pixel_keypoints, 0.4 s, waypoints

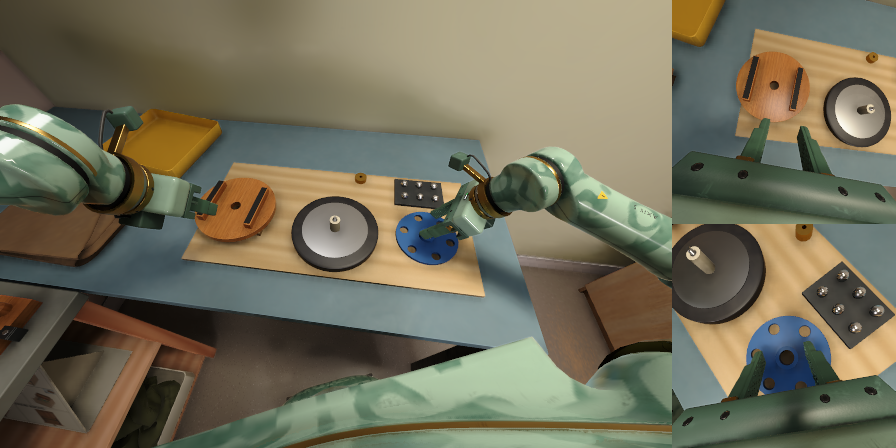R 209 -2 531, -38 29 88, 55 -69 47, 54. L -237 -30 417, 10 11 99, 98 17 -12, 39. Camera 501, 0 -57 -82

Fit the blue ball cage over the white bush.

R637482557585527546596493544 L296447501
